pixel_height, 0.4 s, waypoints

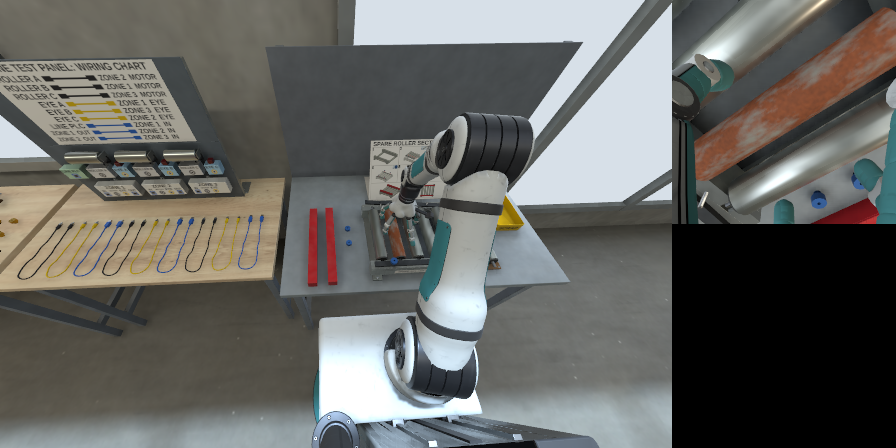R 256 746 564, 0 100 0, -100 0 -4, 117, tips 0 -67 149, 110 -35 132, 39 54 150, -39 54 149, -113 -37 129. Base. Camera 886, 0 80 60, 100 0 0

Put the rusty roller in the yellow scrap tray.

R396222140500500500541t500477497i504499496m513519497r487519497l500500501
